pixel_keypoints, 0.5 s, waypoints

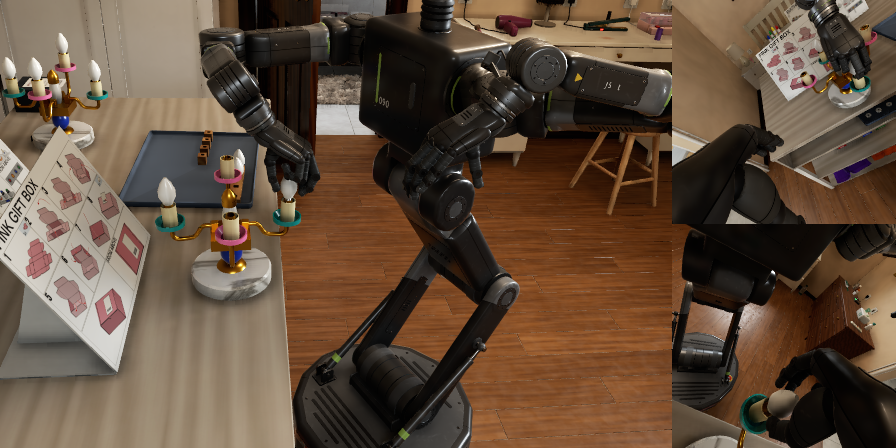R -89 -72 1227, -8 85 52, 100 6 5, 34, tips 15 22 125, 24 72 125, 6 71 126, -10 40 66, -22 39 59. L 172 -64 1017, -6 85 52, 97 -7 22, 96, tips 15 12 123, 21 -106 124, 4 -106 125, -13 -107 122, -28 -104 102. Base. Camera 1652, 5 -85 -52

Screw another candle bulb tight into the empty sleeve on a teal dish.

R456355499441441500464444499t500505500i499496500m500494500r500500499l500500500 L618332500640435500572442500 B500500500
